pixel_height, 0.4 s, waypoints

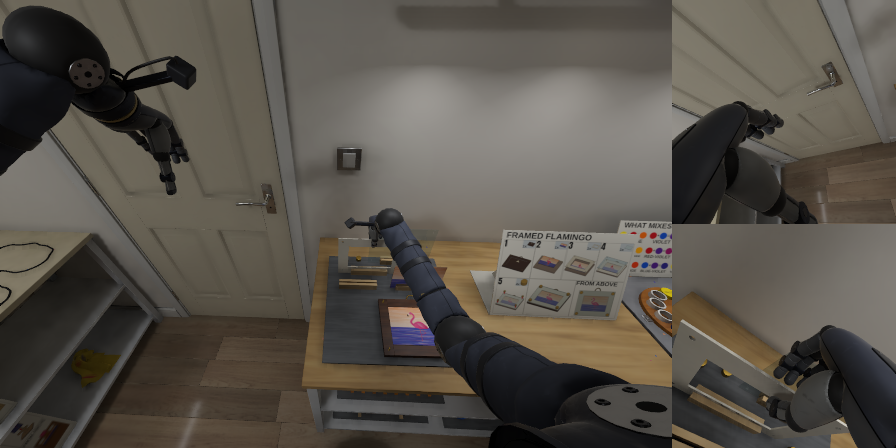R 129 621 614, 0 100 7, 3 -7 100, 20, tips 15 29 124, 21 64 126, 5 65 125, -13 65 122, -28 67 109. L -295 235 412, 0 100 0, 28 0 -96, 96, tips 15 12 123, 21 -106 124, 4 -106 125, -13 -107 122, -28 -104 102. Base. Camera 815, 0 66 75, 100 0 0

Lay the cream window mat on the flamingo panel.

R372241187500500500497t500503500i500497500m500497500r500497500l500497500 L175170580 B500500500
